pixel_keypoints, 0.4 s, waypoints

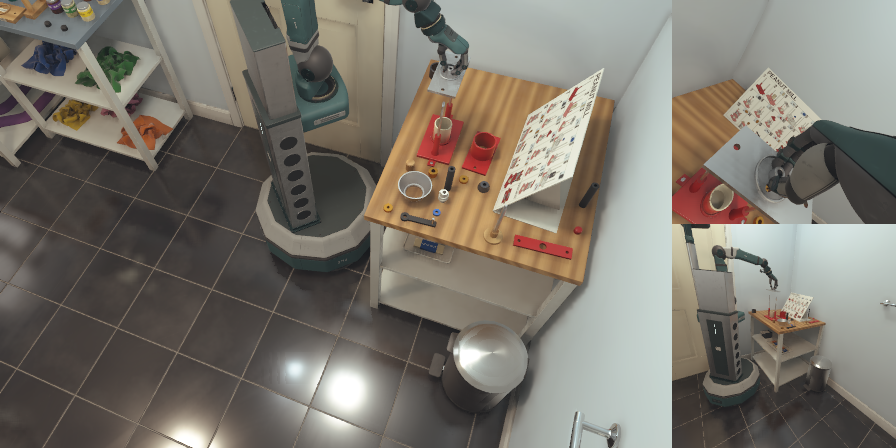R 322 -440 1451, 5 51 86, 90 34 -26, 9, tips 14 34 124, 23 58 125, 6 59 125. Base. Camera 2125, -6 -51 -86

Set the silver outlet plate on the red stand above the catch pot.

R618214499609265498616267500t501513496i499494498m500493497 B515500514
